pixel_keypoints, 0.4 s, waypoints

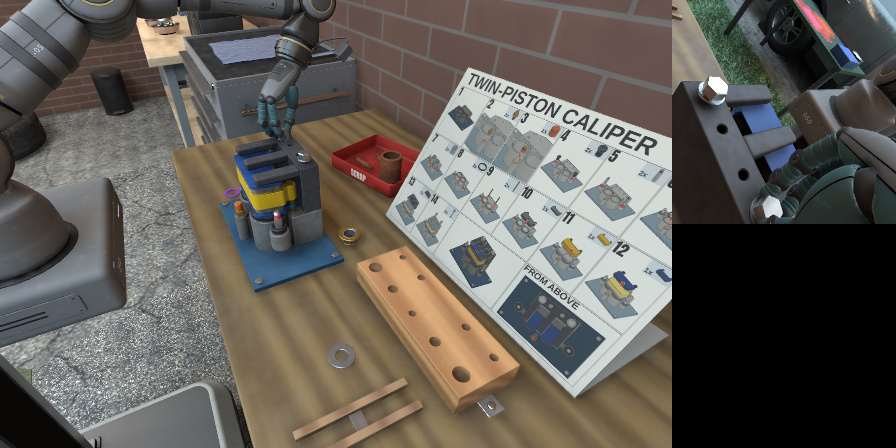R -95 -165 674, 2 79 61, -66 47 -58, 8, tips 11 28 104, 21 48 105, 3 48 105. Base. Camera 457, -3 -79 -62

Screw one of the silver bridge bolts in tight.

R438256500453356503439366498t500498500i500502500m499503500 B500500500
